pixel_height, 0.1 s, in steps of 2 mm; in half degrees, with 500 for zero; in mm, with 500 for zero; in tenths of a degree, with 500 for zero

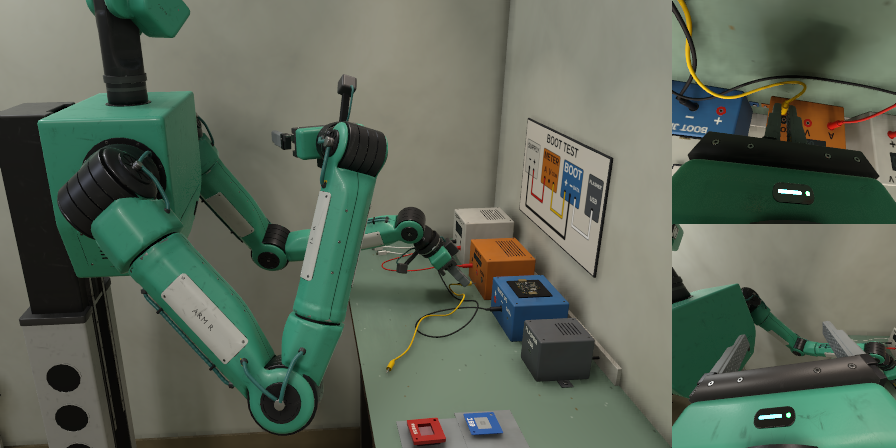R -51 211 1038, -37 7 93, 93 1 37, 110. L 313 660 1368, 67 74 4, -5 -1 100, 9. Base. Camera 1530, -1 34 94, 100 2 0

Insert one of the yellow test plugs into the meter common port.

R308133659500500500500 L464278436500500500491 B500500500
